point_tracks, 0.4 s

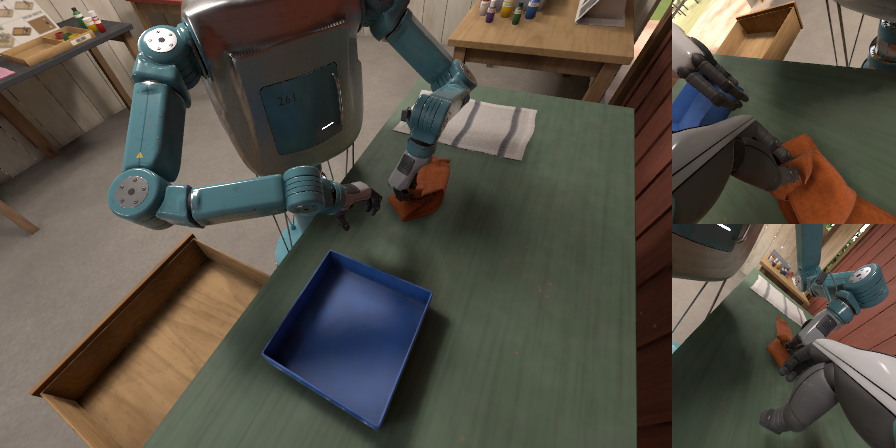R 52 -16 725, 18 57 80, 78 -58 24, 56, tips 15 11 124, 21 82 126, 4 82 126. L 190 -84 804, 38 38 84, 68 -73 2, 0, tips 15 -36 125, 21 -50 125, 7 -50 126. Base. Camera 1437, -10 -63 -77
0: (349.7, 181.5, 0.629)
1: (344.6, 225.5, 0.716)
2: (369.1, 207.1, 0.734)
3: (0.015, 0.011, 0.124)
4: (0.021, 0.082, 0.126)
5: (0.004, 0.082, 0.126)
10: (398.1, 166.1, 0.704)
11: (410.4, 188.0, 0.805)
12: (405.2, 193.5, 0.804)
13: (0.015, -0.036, 0.125)
14: (0.021, -0.050, 0.125)
15: (0.007, -0.050, 0.126)
base: (0.000, 0.000, 0.000)

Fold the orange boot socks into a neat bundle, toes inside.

0: (349.7, 181.6, 0.629)
1: (344.6, 225.5, 0.716)
2: (369.0, 207.1, 0.734)
4: (0.021, 0.081, 0.126)
5: (0.004, 0.083, 0.126)
10: (396.0, 168.0, 0.703)
11: (412.3, 185.8, 0.804)
12: (399.1, 199.7, 0.803)
13: (0.015, -0.023, 0.124)
14: (0.020, -0.072, 0.126)
15: (0.003, -0.070, 0.124)
